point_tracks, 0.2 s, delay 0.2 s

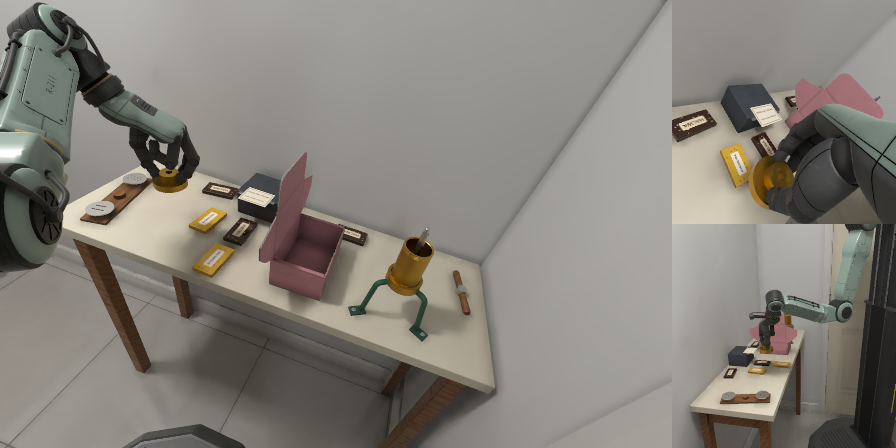R -357 -114 646, -19 76 62, 96 1 27, 30, tips 19 33 148, 31 81 149, 8 81 149, -13 51 67. Base. Camera 555, 18 -76 -62
0: (156.5, 113.6, 0.572)
1: (153.3, 168.7, 0.639)
2: (179.3, 170.1, 0.653)
3: (0.019, 0.033, 0.148)
4: (0.031, 0.081, 0.149)
5: (0.008, 0.081, 0.149)
6: (-0.013, 0.051, 0.067)
base: (0.000, 0.000, 0.000)

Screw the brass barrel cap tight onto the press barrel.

0: (198.5, 81.8, 0.528)
1: (194.8, 146.2, 0.594)
2: (213.5, 144.9, 0.611)
3: (0.021, 0.053, 0.142)
4: (0.030, 0.071, 0.147)
5: (0.008, 0.072, 0.146)
base: (0.000, 0.000, -0.001)
